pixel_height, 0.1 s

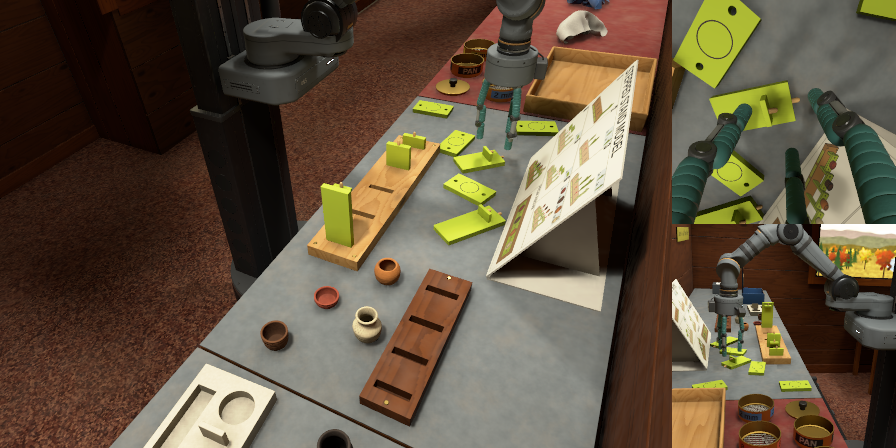R 336 613 1005, 0 100 0, 73 0 69, 69. Base. Camera 684, -4 65 76, 100 7 0

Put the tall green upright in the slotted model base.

R503133072500527500514 B500500500
